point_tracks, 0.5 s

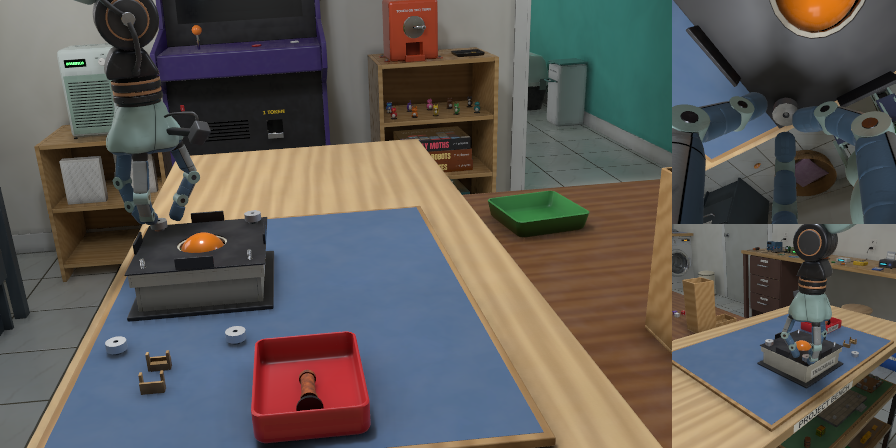R -235 -12 934, 7 93 35, -85 24 -48, 25, tips 0 -23 147, 9 11 140, -21 13 147. Base. Camera 388, -6 -94 -35
0: (141.9, 124.1, 0.892)
1: (173.0, 209.7, 0.945)
2: (139.8, 217.6, 0.924)
3: (0.000, -0.023, 0.147)
4: (0.009, 0.011, 0.140)
5: (-0.021, 0.013, 0.147)
base: (0.000, 0.000, 0.000)

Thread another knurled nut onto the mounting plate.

0: (140.4, 116.2, 0.887)
1: (175.0, 201.9, 0.942)
2: (134.3, 211.4, 0.916)
4: (0.024, 0.013, 0.148)
5: (-0.021, 0.012, 0.147)
